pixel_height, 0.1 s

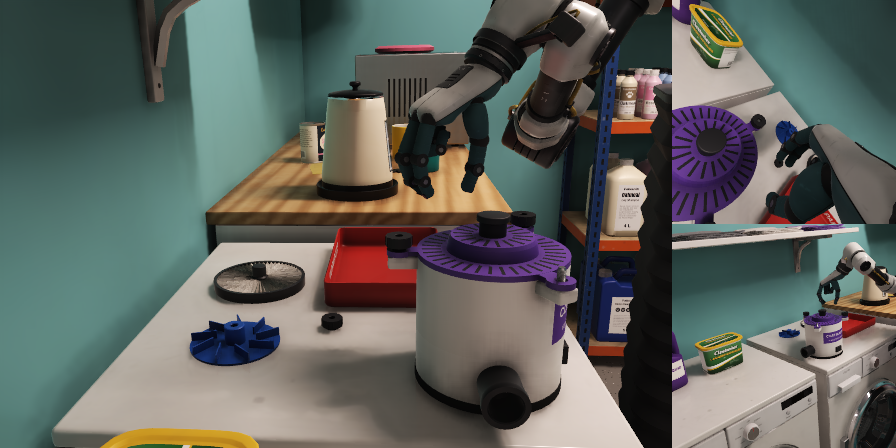R 126 153 678, -1 100 -1, -96 -1 -28, 40, tips 15 19 124, 24 74 125, 6 75 125, -10 40 66, -22 39 59. Base. Camera 354, -1 28 96, 100 3 0

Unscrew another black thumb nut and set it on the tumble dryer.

R492165222500508499501t500500500i499500500m500500500r500500500l501500499 B500500500
